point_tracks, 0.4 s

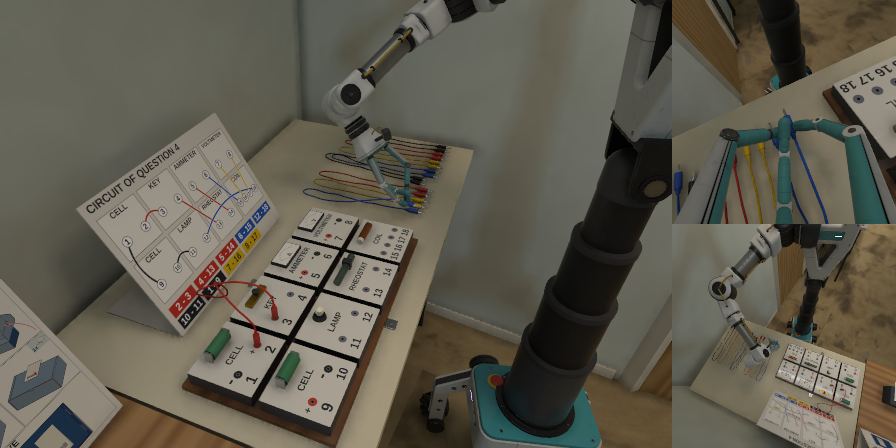R 179 -62 1178, 58 79 18, -81 58 5, 15, tips 0 1 197, 16 12 198, 18 -10 178. Base. Camera 711, 0 -80 -60
0: (378.7, 159.8, 1.156)
1: (411.1, 194.5, 1.177)
2: (399.8, 202.6, 1.179)
3: (0.000, 0.001, 0.197)
4: (0.016, 0.012, 0.198)
5: (0.018, -0.010, 0.178)
base: (0.000, 0.000, 0.000)

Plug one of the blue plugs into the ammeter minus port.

0: (382.2, 130.0, 1.061)
1: (401.7, 174.9, 1.109)
2: (394.3, 178.4, 1.107)
3: (0.000, 0.010, 0.194)
4: (0.001, 0.001, 0.192)
